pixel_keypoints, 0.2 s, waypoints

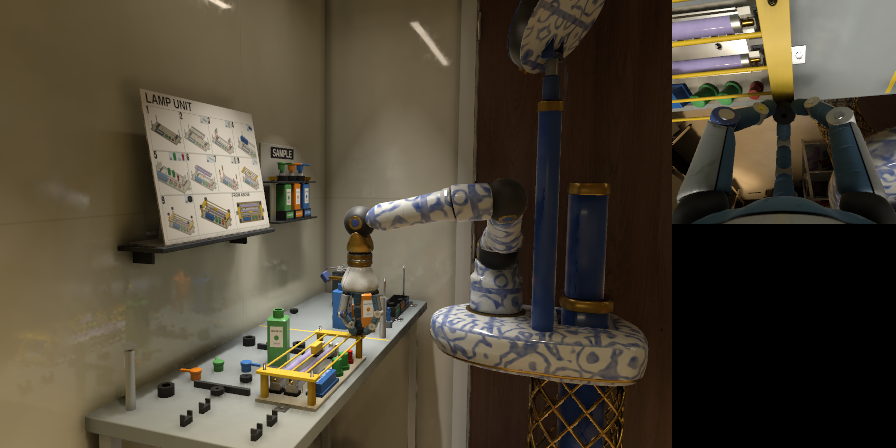R 56 245 1252, 0 100 8, 83 -5 55, 20, tips 0 -18 146, 16 8 146, -15 8 146. Base. Camera 430, 0 -100 -8

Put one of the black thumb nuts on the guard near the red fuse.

R522579500517655509527654492t500513494i484491492m515490491 B500500500
